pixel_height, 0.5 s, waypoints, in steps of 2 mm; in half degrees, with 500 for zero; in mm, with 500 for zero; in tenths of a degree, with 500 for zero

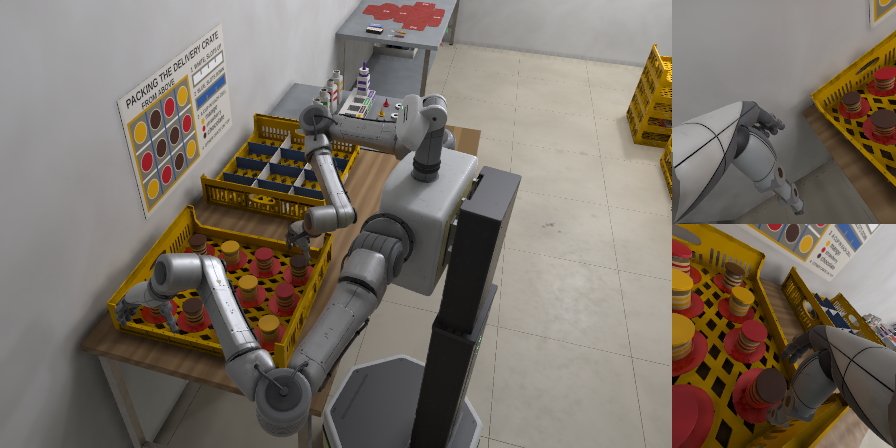R -89 1166 1285, 0 100 0, -49 0 87, 80, tips 11 3 134, 25 99 135, 6 99 135, -11 44 71. L -405 1001 862, 0 100 0, 95 0 -30, 104, tips 9 10 133, 25 -112 135, 6 -113 135, -11 -113 131. Base. Camera 2032, 2 63 78, 100 -2 0

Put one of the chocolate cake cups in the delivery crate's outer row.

R297255427500500500492t501505500i500495500m500495500r500500500 L152319515500500500500 B500500500
